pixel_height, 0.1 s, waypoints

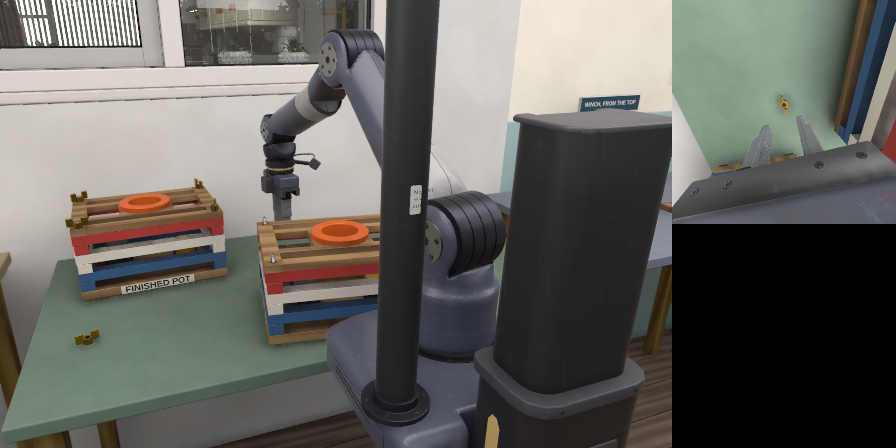R -132 426 1194, 0 100 -1, 49 -1 -87, 37. Base. Camera 549, 0 34 94, 100 0 0

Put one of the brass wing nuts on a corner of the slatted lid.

R282237076501501500500 B500499500
